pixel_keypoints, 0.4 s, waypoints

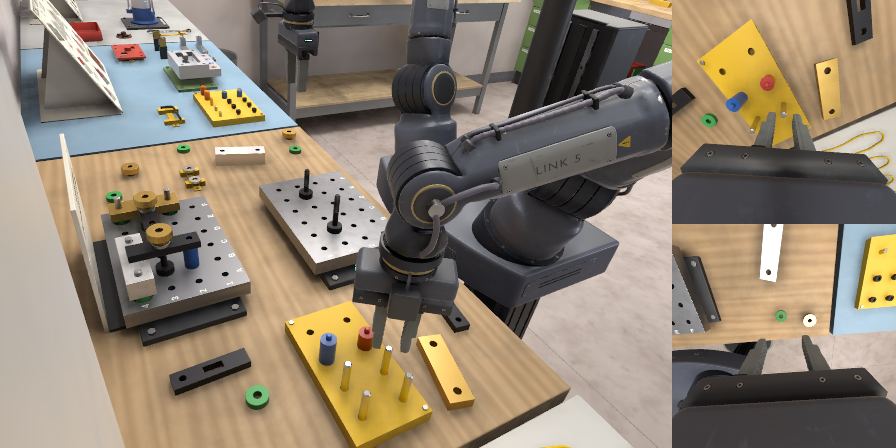R -91 -324 1089, -8 82 57, -47 -54 70, 50. L 70 143 596, -8 82 57, 99 13 -5, 24. Base. Camera 540, 8 -82 -57

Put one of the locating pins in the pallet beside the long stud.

R461205500466295500453280500 L565588535568696531534688531 B500500500
